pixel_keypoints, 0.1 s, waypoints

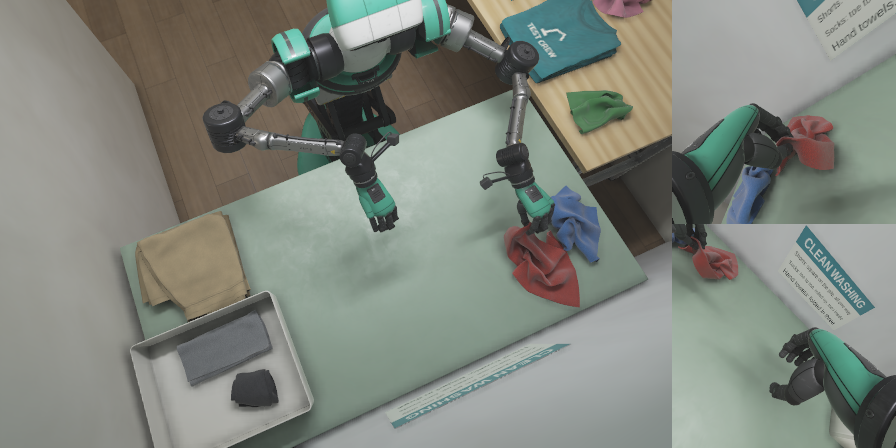R 120 -31 1057, 5 32 95, 56 78 -29, 43, tips 15 18 124, 21 76 125, 4 76 125, -13 77 122, -28 79 109. L 550 11 1138, 24 64 73, -43 -61 67, 0, tips 16 -43 123, 24 -57 126, 4 -56 125, -13 -51 121, -28 -53 110. Base. Camera 1206, -2 -29 -96

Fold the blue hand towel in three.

R547454500t500501500i500500500m500500500r500500500l500500500 L697456474688497476693503476t503472485i496518492m501509496r500500500l500500500 B500500500
